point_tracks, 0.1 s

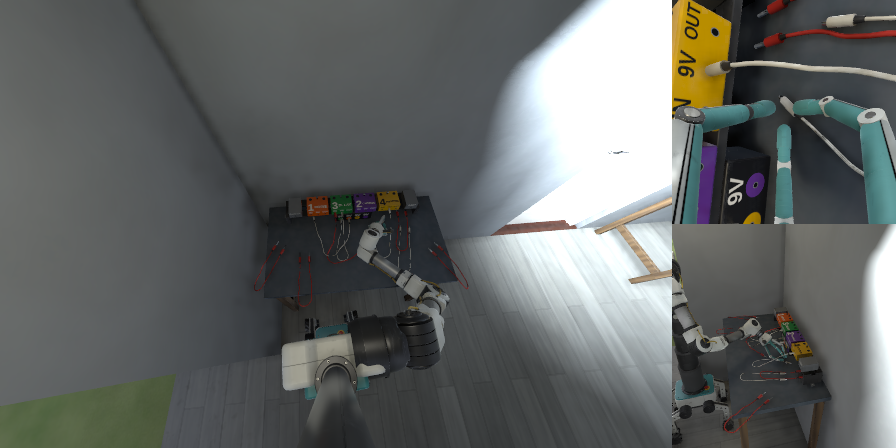R 269 -10 1306, 38 -28 88, -32 85 41, 22, tips 0 -17 199, 15 9 200, -15 9 199. Base. Camera 1188, 0 -47 -88
0: (376.6, 227.5, 1.200)
1: (382.6, 218.3, 1.297)
2: (379.7, 224.4, 1.314)
3: (0.000, -0.017, 0.199)
4: (0.015, 0.009, 0.200)
5: (-0.015, 0.009, 0.199)
base: (0.000, 0.000, 0.000)

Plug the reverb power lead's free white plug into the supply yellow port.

0: (376.6, 227.6, 1.205)
1: (382.5, 218.3, 1.302)
2: (379.7, 224.4, 1.319)
4: (0.014, 0.009, 0.199)
5: (-0.015, 0.009, 0.200)
